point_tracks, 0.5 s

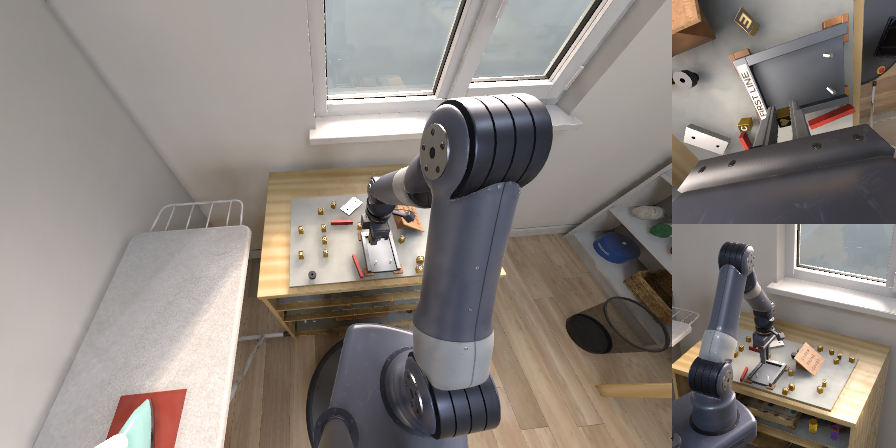R 120 46 768, 0 58 81, 10 81 -58, 19. Base. Head 15 55. Camera 724, 0 -57 -82
0: (377.2, 214.6, 0.671)
1: (370.8, 232.1, 0.780)
2: (373.1, 242.4, 0.757)
base: (0.000, 0.000, 0.000)
head: (0.260, 0.958)

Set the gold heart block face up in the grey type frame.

0: (376.9, 216.1, 0.678)
1: (370.8, 234.4, 0.785)
2: (372.6, 242.2, 0.767)
